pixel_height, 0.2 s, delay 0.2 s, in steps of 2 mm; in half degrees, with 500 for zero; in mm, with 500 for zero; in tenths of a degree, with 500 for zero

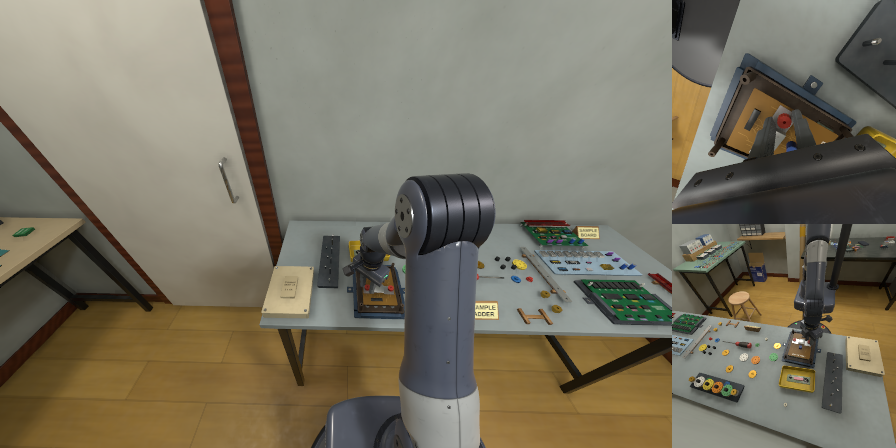R 108 652 450, 0 100 1, -73 0 69, 27. Base. Camera 1504, 0 64 77, 100 0 0

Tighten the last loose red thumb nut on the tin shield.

R366285426500467500487 B500500500
